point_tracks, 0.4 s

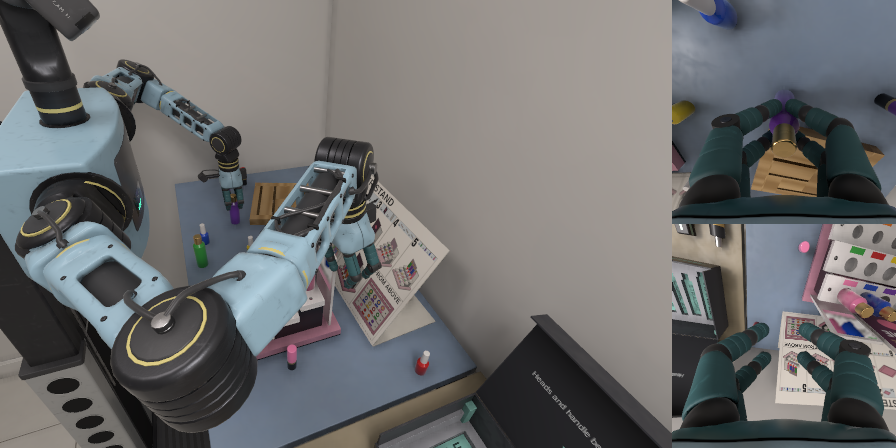R 24 79 650, 6 73 68, -55 -54 63, 30, tips 19 -23 131, 19 23 131, -19 23 131, -19 -23 131. L -328 -63 1174, -7 79 61, -37 -59 72, 2, tips 19 9 129, 19 -10 130, -19 -11 129, -19 11 130. Base. Camera 767, 7 -79 -61
0: (346.2, 217.3, 0.569)
1: (356.9, 276.5, 0.635)
2: (340.7, 259.0, 0.666)
3: (0.019, -0.023, 0.131)
4: (0.019, 0.023, 0.131)
5: (-0.019, 0.023, 0.131)
6: (-0.019, -0.023, 0.131)
10: (228.6, 170.5, 1.101)
11: (232.1, 201.5, 1.182)
12: (233.3, 205.3, 1.166)
13: (0.019, 0.009, 0.129)
14: (0.019, -0.010, 0.130)
15: (-0.019, -0.011, 0.129)
16: (-0.019, 0.011, 0.130)
base: (0.000, 0.000, 0.000)

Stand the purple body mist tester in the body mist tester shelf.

0: (346.0, 217.4, 0.569)
1: (356.8, 276.6, 0.634)
2: (340.6, 259.1, 0.666)
4: (0.019, 0.024, 0.131)
10: (233.9, 156.6, 1.028)
11: (238.5, 190.5, 1.110)
12: (239.7, 194.0, 1.096)
13: (0.018, 0.004, 0.127)
14: (0.019, -0.001, 0.126)
15: (-0.019, -0.002, 0.126)
16: (-0.019, 0.001, 0.126)
